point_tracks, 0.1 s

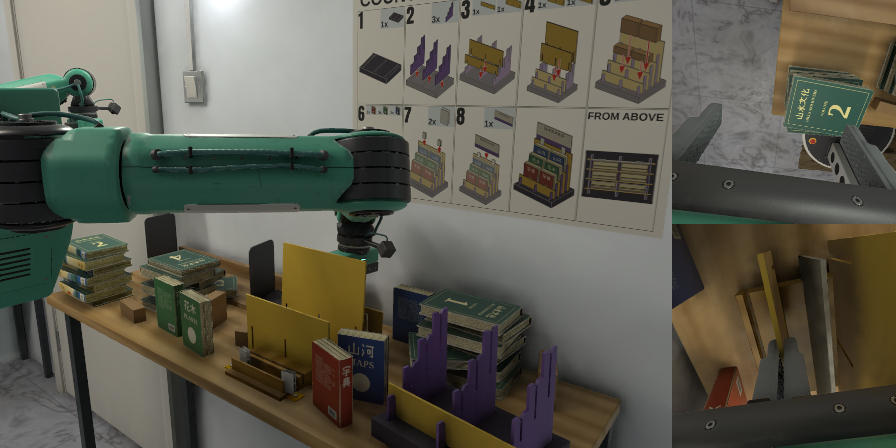R 28 170 1105, -6 98 18, -64 10 -76, 2. L -636 -150 1420, 1 97 24, 73 16 -67, 110. Base. Camera 1283, -1 -97 -24
0: (352.8, 249.6, 1.083)
1: (352.4, 306.4, 1.114)
2: (345.5, 308.8, 1.097)
10: (83.3, 117.8, 1.391)
11: (100.1, 167.2, 1.377)
12: (78.6, 162.9, 1.464)
base: (0.000, 0.000, 0.000)

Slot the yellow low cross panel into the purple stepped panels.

0: (354.3, 236.7, 1.081)
1: (353.3, 294.2, 1.110)
2: (347.1, 296.2, 1.095)
10: (83.3, 117.7, 1.391)
11: (100.1, 167.1, 1.377)
12: (78.6, 162.7, 1.464)
